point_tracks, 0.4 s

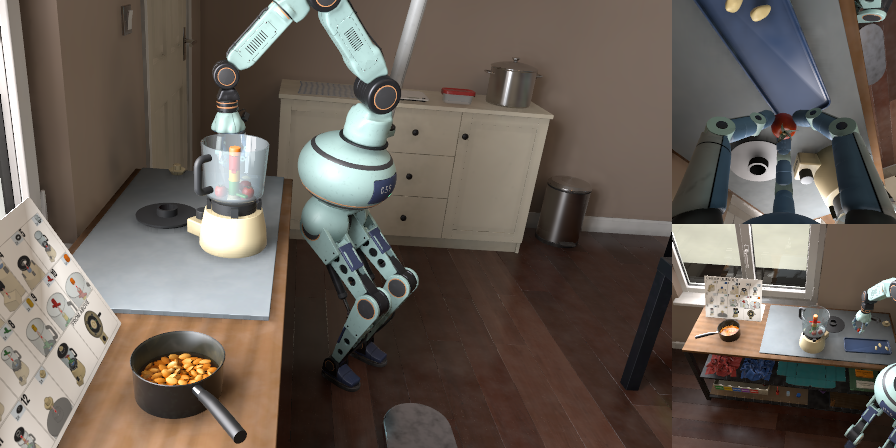R -311 -185 1778, -2 92 39, 57 33 -75, 24, tips 0 -21 145, 17 10 146, -18 10 146. Base. Camera 694, 9 -92 -39
0: (227.1, 119.9, 1.730)
1: (225.9, 158.3, 1.794)
2: (232.5, 162.1, 1.761)
3: (0.000, -0.021, 0.145)
4: (0.017, 0.010, 0.146)
5: (-0.018, 0.010, 0.146)
base: (0.000, 0.000, 0.000)

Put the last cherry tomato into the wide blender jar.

0: (227.1, 96.0, 1.647)
1: (230.7, 137.8, 1.706)
2: (235.6, 139.7, 1.683)
3: (0.000, -0.016, 0.143)
4: (0.011, 0.007, 0.143)
5: (-0.010, 0.006, 0.142)
